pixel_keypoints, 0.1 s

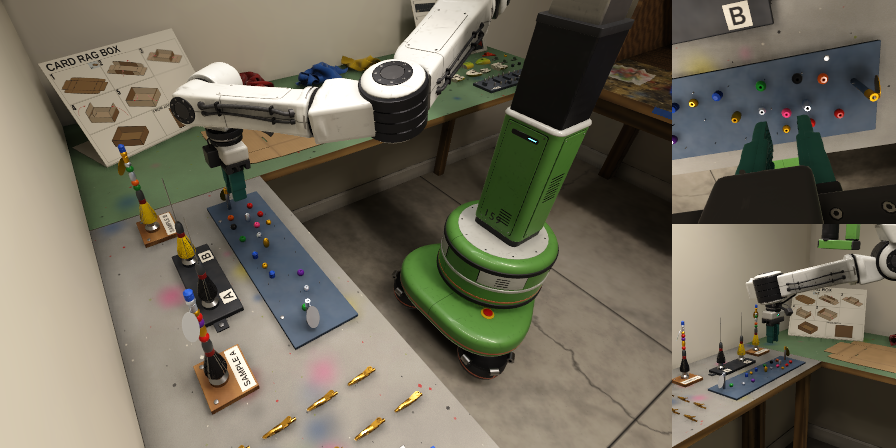R -215 -72 852, -1 76 65, -54 -55 64, 25. Base. Camera 1447, 0 -76 -65

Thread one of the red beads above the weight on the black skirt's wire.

R405382557417459554409444552 B500500500
